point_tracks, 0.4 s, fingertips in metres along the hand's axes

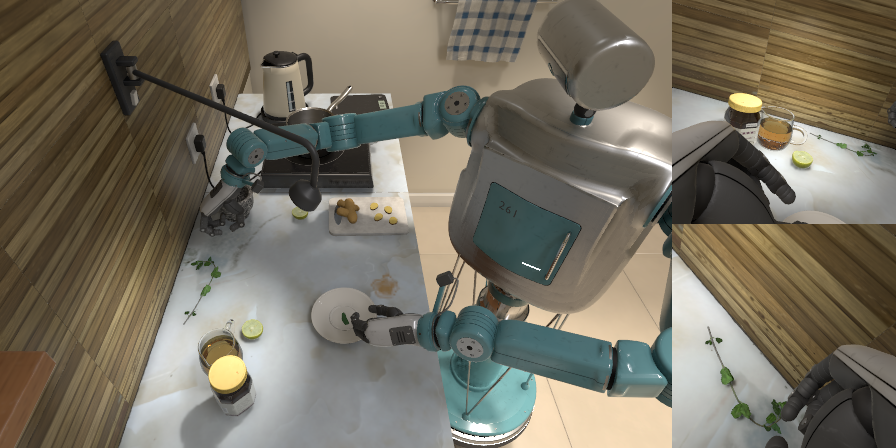R -261 22 1036, 15 77 62, -96 27 -11, 8, tips 17 30 107, 18 63 108, 7 43 74. L 58 175 844, -35 -11 93, 90 -32 30, 10, tips 15 -29 125, 15 -65 125, 6 -44 74. Camera 849, 0 -71 -70
0: (210.0, 191.2, 0.961)
1: (232.1, 230.5, 1.037)
2: (220.7, 233.7, 1.034)
3 thumb: (0.017, 0.030, 0.107)
4 index: (0.018, 0.063, 0.108)
5 middle: (0.007, 0.043, 0.074)
10: (393.7, 333.6, 0.732)
11: (371.1, 309.5, 0.848)
12: (357.6, 315.4, 0.839)
13 thumb: (0.015, -0.029, 0.125)
14 index: (0.015, -0.065, 0.125)
15 middle: (0.006, -0.044, 0.074)

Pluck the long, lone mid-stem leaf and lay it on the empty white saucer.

done
